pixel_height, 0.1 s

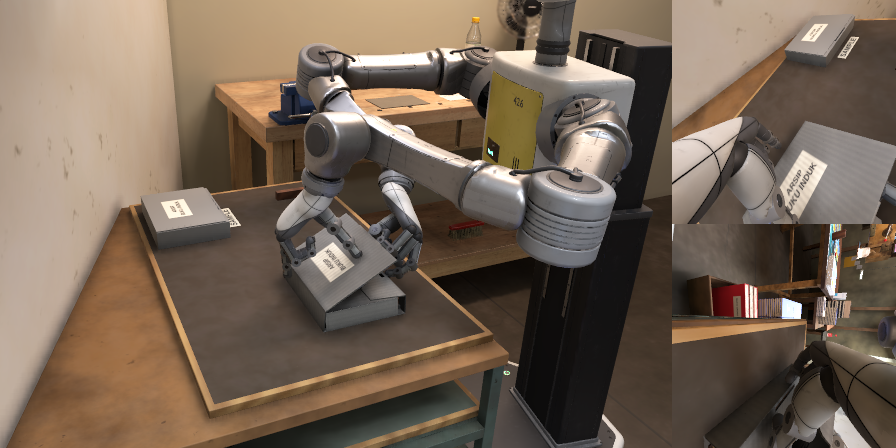R 77 555 1013, -62 65 -43, 68 19 -70, 30, tips 14 19 122, 17 83 124, 7 47 80, -11 43 71. L -19 518 962, 38 92 9, 93 -38 -5, 77, tips 8 13 132, 16 -112 134, 7 -47 80, -11 -43 71. Base. Camera 605, 1 42 91, 100 -2 0

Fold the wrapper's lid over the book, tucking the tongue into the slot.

R375267046499502499485t501506500i500499500m500500500r500500500 L318267076498496503496t501497502i500500500m500500500r499500500 B500500500
